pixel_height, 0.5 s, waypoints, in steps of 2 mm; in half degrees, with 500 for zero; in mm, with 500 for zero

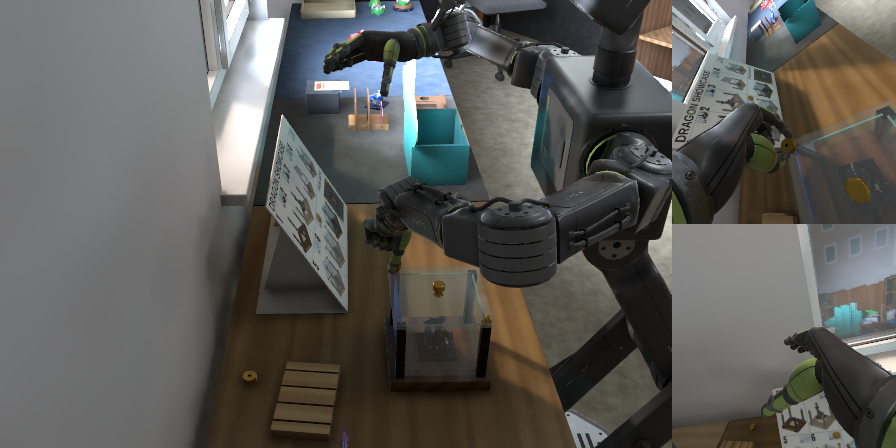R 28 477 1237, -50 47 -72, -86 -35 37, 96, tips 15 -12 123, 21 106 124, 4 106 125, -13 107 122, -28 104 102. L 93 778 1068, 1 100 0, 15 0 -99, 6, tips 6 -32 124, 24 -63 125, 7 -45 69, -9 -41 62, -21 -41 56. Camera 1754, -1 54 84, 100 2 0

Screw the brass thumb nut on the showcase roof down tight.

R356075639500500500500 L394260488500500500499t493500500i508500500m500500499r500500499l500500500
